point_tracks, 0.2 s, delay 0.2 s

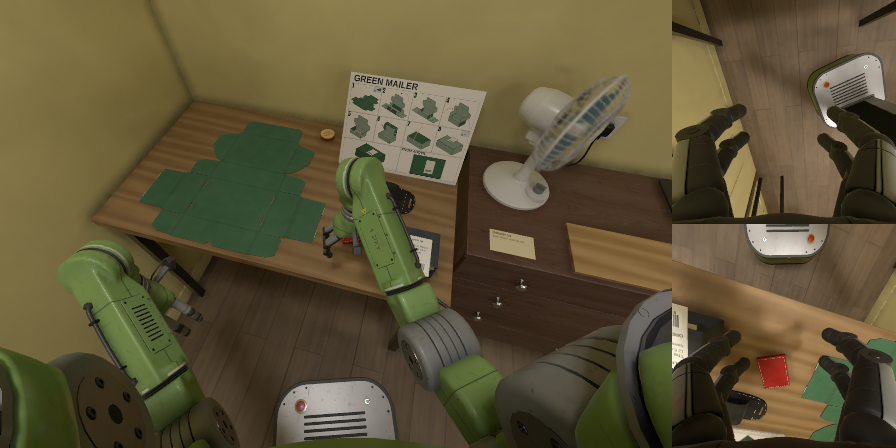R 34 58 752, -5 56 83, -100 3 -7, 90, tips 18 -56 147, 18 51 147, -18 51 147, -18 -51 147. L -375 210 680, 1 55 84, 92 33 -22, 90, tips 18 56 147, 18 -50 147, -18 -50 147, -18 50 147. Base. Camera 791, 0 -55 -84
0: (352.8, 219.1, 0.652)
1: (369.6, 245.3, 0.756)
2: (326.6, 246.6, 0.748)
3: (0.018, -0.056, 0.147)
4: (0.018, 0.051, 0.147)
5: (-0.018, 0.051, 0.147)
6: (-0.018, -0.051, 0.147)
10: (143.2, 296.5, 0.579)
11: (191.4, 323.8, 0.667)
12: (153.5, 304.8, 0.692)
13: (0.018, 0.056, 0.147)
14: (0.018, -0.050, 0.147)
15: (-0.018, -0.050, 0.147)
16: (-0.018, 0.050, 0.147)
base: (0.000, 0.000, 0.000)

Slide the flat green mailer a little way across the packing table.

0: (343.8, 215.0, 0.673)
1: (356.3, 240.6, 0.777)
2: (323.0, 241.4, 0.769)
3: (0.018, -0.043, 0.145)
4: (0.018, 0.039, 0.141)
5: (-0.018, 0.039, 0.141)
6: (-0.018, -0.039, 0.141)
10: (157.7, 286.1, 0.589)
11: (195.4, 317.2, 0.674)
12: (174.3, 293.0, 0.706)
13: (0.018, 0.042, 0.144)
14: (0.018, -0.039, 0.140)
15: (-0.018, -0.039, 0.140)
16: (-0.018, 0.039, 0.140)
